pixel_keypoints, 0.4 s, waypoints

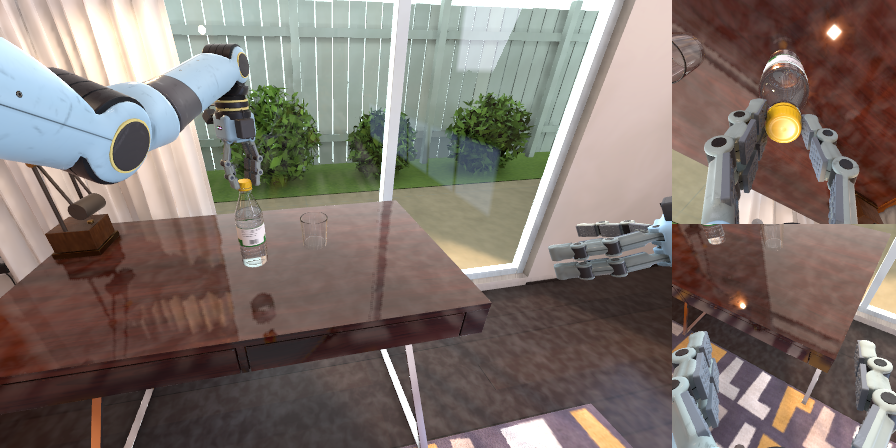R 336 31 426, -57 14 81, 75 -31 59, 104. L -206 -93 652, 0 89 47, -66 35 -66, 30. Head 34 28. Camera 476, 0 -88 -47

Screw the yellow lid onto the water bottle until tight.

R853517499 L323356501335441517343437487 E500500
